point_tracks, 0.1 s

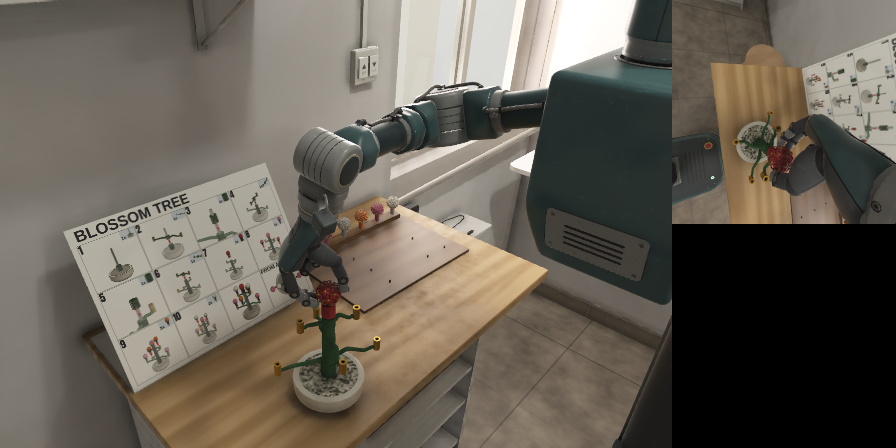R -15 105 790, 45 73 51, -89 38 25, 36, tips 14 20 124, 24 71 126, 7 71 126, -10 42 59, -22 41 53. Camera 703, 1 -87 -50
0: (286.3, 235.5, 0.728)
1: (341.4, 284.8, 0.783)
2: (309.5, 297.2, 0.797)
3: (0.014, 0.020, 0.124)
4: (0.024, 0.071, 0.126)
5: (0.007, 0.071, 0.126)
6: (-0.010, 0.042, 0.059)
7: (-0.022, 0.041, 0.053)

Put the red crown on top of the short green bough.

0: (289.9, 224.7, 0.756)
1: (335.2, 289.3, 0.779)
2: (315.6, 291.3, 0.805)
3: (0.016, 0.028, 0.123)
4: (0.023, 0.069, 0.125)
5: (0.006, 0.069, 0.125)
6: (-0.010, 0.041, 0.059)
